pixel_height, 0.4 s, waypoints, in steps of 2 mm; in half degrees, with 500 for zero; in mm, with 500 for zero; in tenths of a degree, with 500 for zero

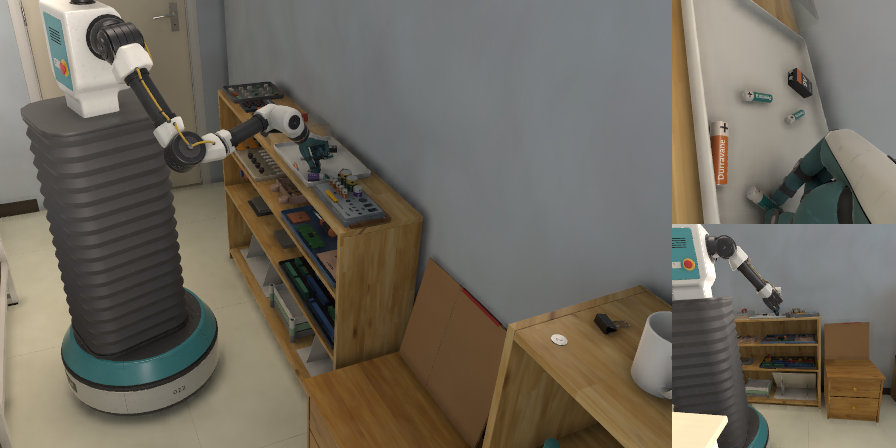R -38 834 1784, 31 94 -14, 41 0 91, 0, tips 15 36 125, 16 55 126, 6 44 68, -10 40 62, -21 40 56. Base. Camera 1723, 1 50 86, 100 -3 0

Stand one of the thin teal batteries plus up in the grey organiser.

R325166444501442500500t501506498i501496499m500500501r499501499l500500499 B500500500
